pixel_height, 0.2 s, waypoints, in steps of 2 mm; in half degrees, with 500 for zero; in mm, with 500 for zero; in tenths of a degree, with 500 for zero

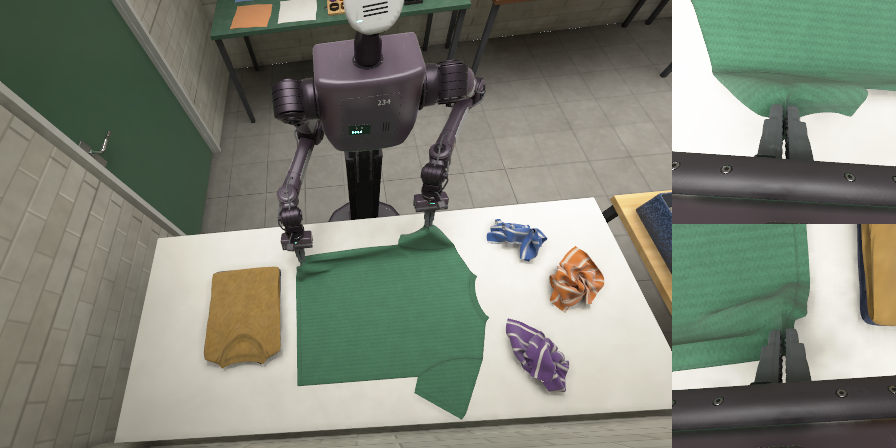R -231 1137 433, 2 92 -39, -100 0 -7, 3. L 252 1072 533, 3 92 -39, -100 0 -7, 3. Base. Camera 2014, -8 89 45, 100 9 0

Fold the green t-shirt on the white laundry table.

R299271448504500500498 L437249486513500501497 B500500500
